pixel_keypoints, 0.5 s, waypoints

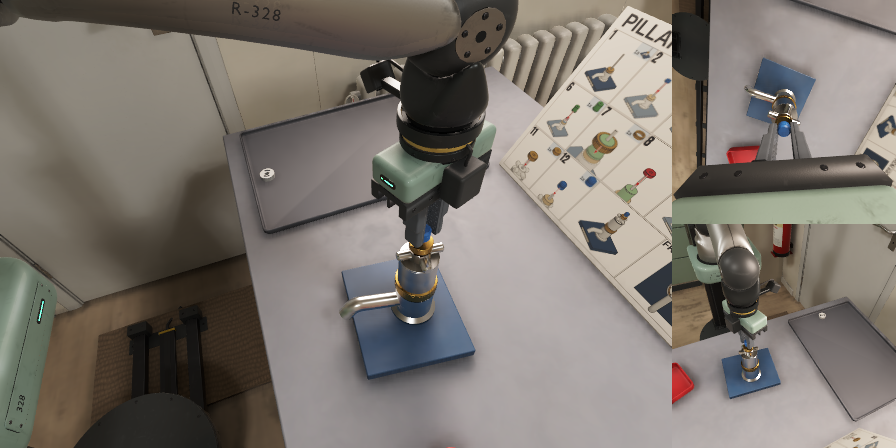R 97 5 421, 9 64 76, 79 -51 34, 18. Base. Camera 530, -9 -64 -76

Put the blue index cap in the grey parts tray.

R599338447580489466593475452 B500500500
